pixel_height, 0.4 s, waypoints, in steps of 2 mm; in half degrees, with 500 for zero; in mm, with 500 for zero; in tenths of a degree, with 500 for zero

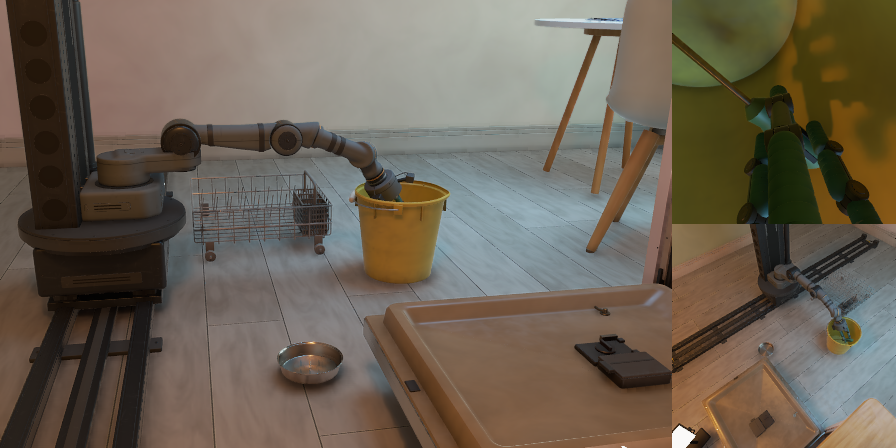R 235 673 2057, 51 83 23, -54 11 83, 42. Base. Camera 808, 0 31 95, 100 -1 0

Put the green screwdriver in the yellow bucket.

R407228065500500500491 B500500500
